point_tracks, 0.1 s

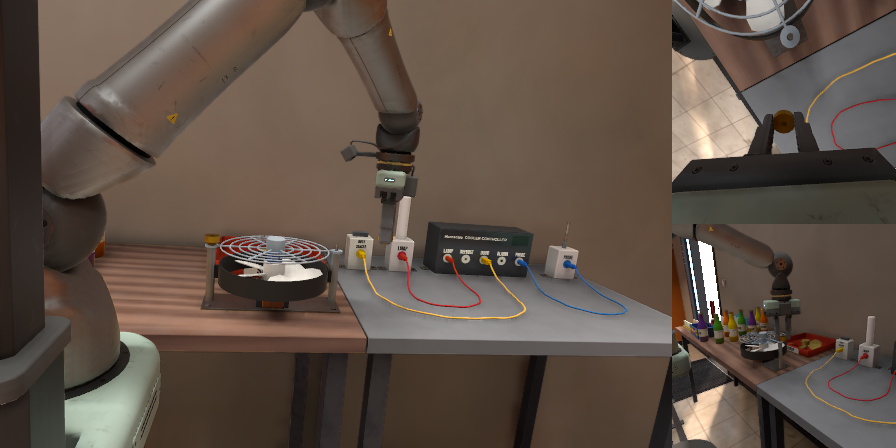R 94 21 863, -9 98 18, 21 -16 96, 25. Base. Camera 1130, 9 -98 -18
0: (392.7, 169.6, 0.841)
1: (384.1, 236.4, 0.841)
2: (386.7, 232.0, 0.885)
base: (0.000, 0.000, 0.000)

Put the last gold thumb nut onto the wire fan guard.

0: (372.6, 167.2, 0.854)
1: (366.9, 231.9, 0.867)
2: (364.0, 229.6, 0.886)
